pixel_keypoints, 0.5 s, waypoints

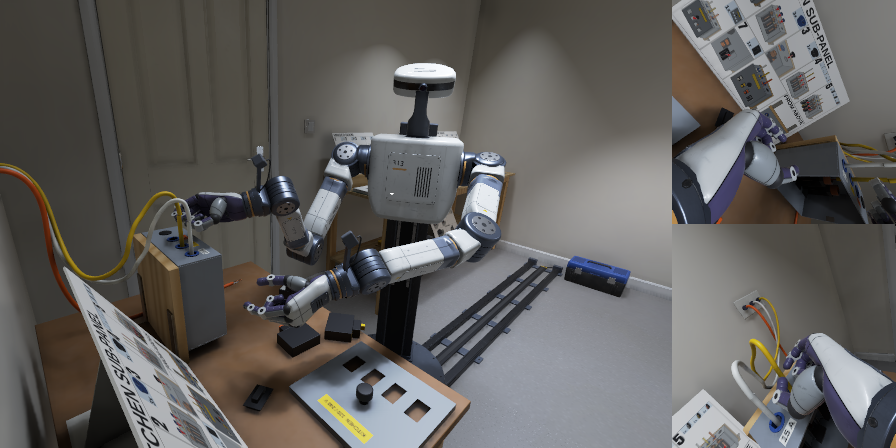R -318 3 687, -54 58 -61, -84 -33 43, 5, tips 18 33 106, 18 62 108, 6 43 73, -10 40 65, -21 39 59. L -150 133 641, -96 -9 27, 26 -64 72, 26, tips 15 -19 125, 15 -75 125, 6 -43 74, -10 -40 66, -22 -39 59. Base. Camera 497, 4 -95 -32

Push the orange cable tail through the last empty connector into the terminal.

R395448518358495518349488522t501500500i500500500m500500500r500500500l500500500 L480617500427587503414619497t500500500i500500500m500500500r500500500l500500500
